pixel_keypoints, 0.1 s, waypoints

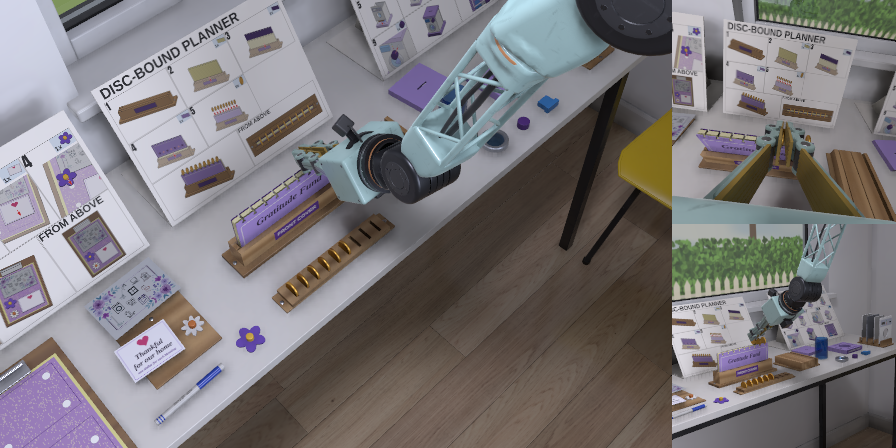R -53 -122 1367, -51 -12 85, 74 -57 36, 4. Camera 1186, -6 -59 -80

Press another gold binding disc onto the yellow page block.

R504408507467407507474399506
